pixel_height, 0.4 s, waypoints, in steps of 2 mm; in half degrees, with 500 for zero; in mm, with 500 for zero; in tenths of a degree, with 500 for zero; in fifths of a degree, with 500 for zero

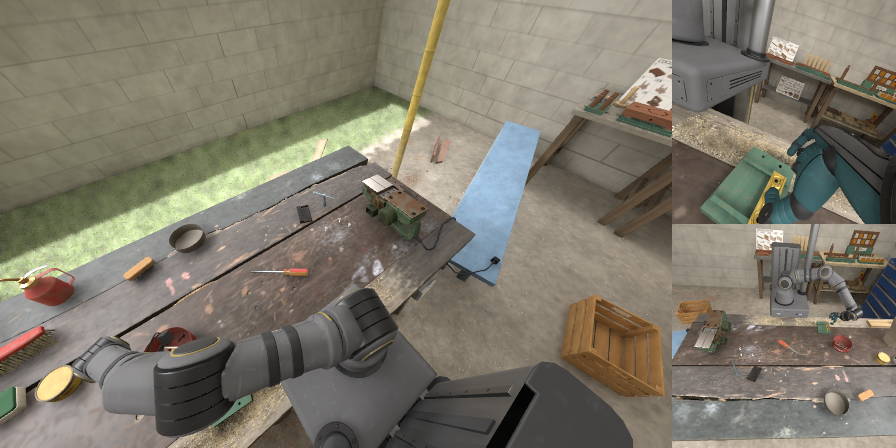R -315 666 27, 37 90 24, 53 1 -85, 30, tips 13 10 91, 13 69 91, 6 36 62. Base. Head -38 52. Camera 1559, 0 78 62, 100 0 0

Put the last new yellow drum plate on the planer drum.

R215388412498499499499t500501500i500500500m500500500 E500500
